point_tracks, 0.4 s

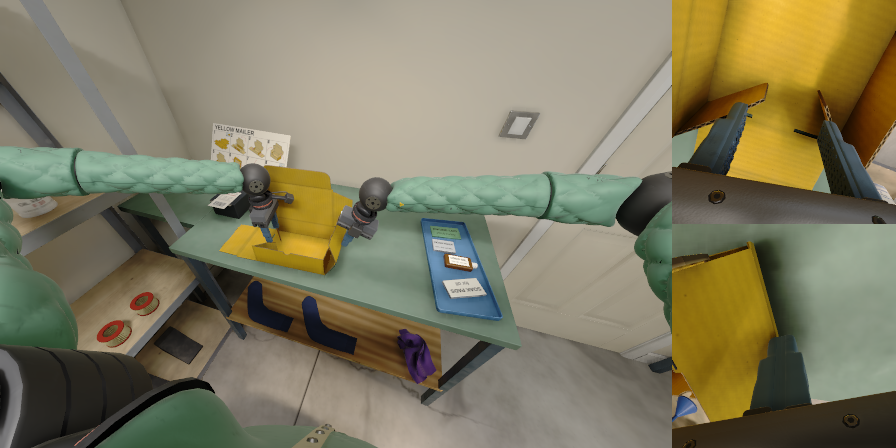R 31 57 722, -35 64 68, 91 42 7, 0. L -219 27 773, 5 73 68, -13 68 -72, 59. Base. Head 17 41. Camera 1450, 0 -75 -67
0: (360.4, 216.2, 0.640)
1: (341.7, 239.5, 0.721)
2: (347.3, 242.1, 0.722)
10: (261.9, 203.2, 0.691)
11: (267.6, 239.1, 0.744)
12: (275.2, 223.0, 0.801)
base: (0.000, 0.000, 0.000)
head: (0.299, 0.721)

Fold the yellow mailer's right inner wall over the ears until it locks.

0: (343.4, 209.5, 0.640)
1: (332.0, 236.0, 0.723)
2: (337.9, 238.0, 0.722)
10: (261.7, 205.3, 0.697)
11: (267.2, 241.0, 0.749)
12: (274.9, 224.8, 0.807)
base: (0.000, 0.000, -0.002)
